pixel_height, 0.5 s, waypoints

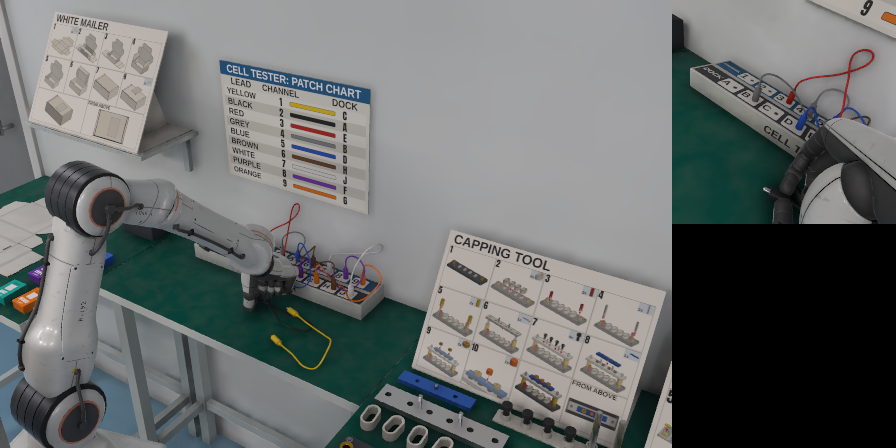R -202 978 1360, -22 97 9, 38 0 92, 0, tips 24 52 154, 26 79 156, 9 62 96, -14 57 86, -30 57 77. Base. Camera 983, 0 49 87, 100 1 0

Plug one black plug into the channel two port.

R254293032t501504499i500497499m500501493r499503494l499502495
